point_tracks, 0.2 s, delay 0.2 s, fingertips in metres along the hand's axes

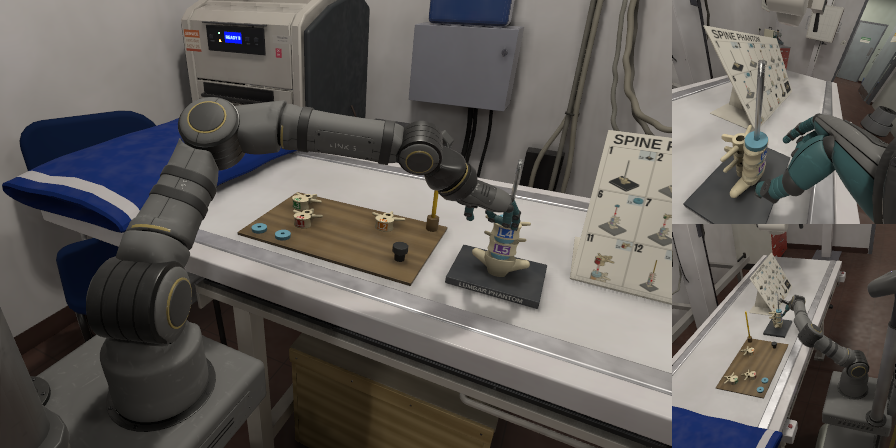R 274 -5 792, 26 51 82, 88 22 -42, 42, tips 13 2 104, 13 77 106, 6 36 62. Base. Camera 515, 1 -88 -47
0: (492.8, 179.7, 0.694)
1: (473.1, 216.2, 0.805)
2: (509.5, 223.9, 0.779)
3 thumb: (0.013, 0.002, 0.104)
4 index: (0.013, 0.077, 0.106)
5 middle: (0.006, 0.036, 0.062)
base: (0.000, 0.000, 0.000)

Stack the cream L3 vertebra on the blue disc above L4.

0: (430.6, 172.3, 0.757)
1: (421.9, 206.6, 0.869)
2: (453.7, 213.9, 0.841)
3 thumb: (0.013, 0.001, 0.104)
4 index: (0.013, 0.077, 0.105)
5 middle: (0.006, 0.037, 0.061)
